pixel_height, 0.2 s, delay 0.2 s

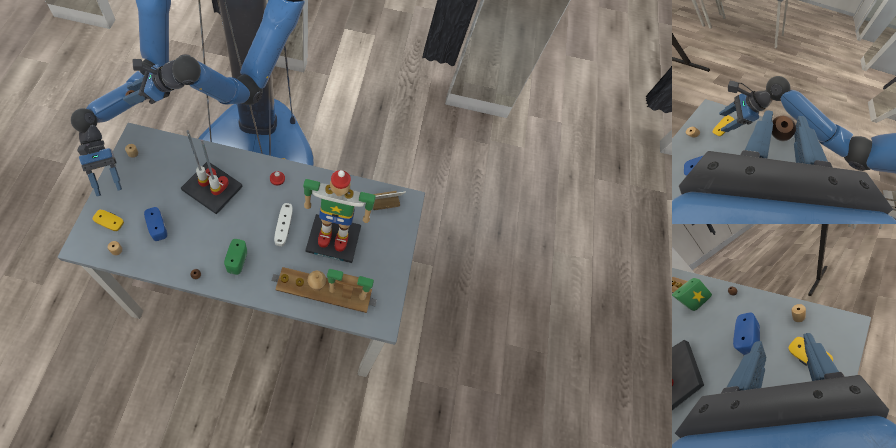R -644 1511 858, 29 56 -77, -93 0 -36, 54. L -529 1256 1034, -83 56 6, 8 1 100, 32. Base. Camera 1637, 5 89 45, 100 -5 0

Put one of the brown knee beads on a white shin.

R108189126500500500500 L131093382500500500468 B531530622
